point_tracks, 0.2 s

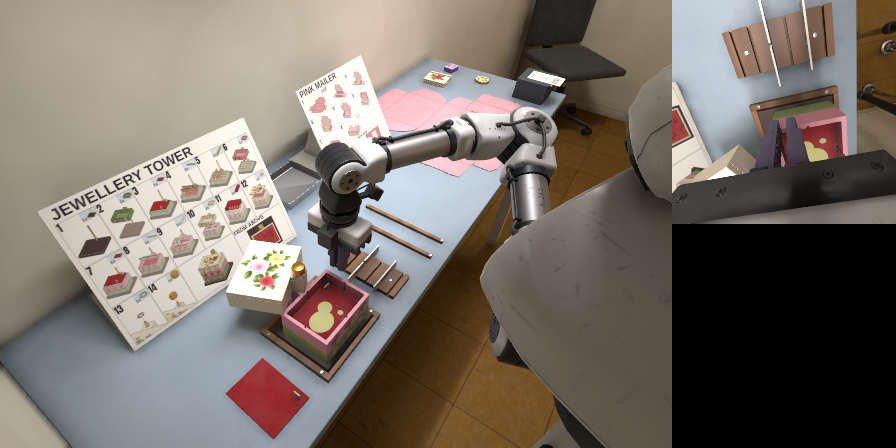R 5 74 814, -1 72 69, 81 41 -42, 8. Base. Camera 1525, 1 -72 -69
0: (338.5, 215.6, 0.731)
1: (331.8, 257.5, 0.820)
2: (343.5, 264.1, 0.808)
base: (0.000, 0.000, 0.000)

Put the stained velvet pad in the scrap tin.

0: (327.0, 222.8, 0.709)
1: (321.2, 265.4, 0.797)
2: (333.5, 272.4, 0.785)
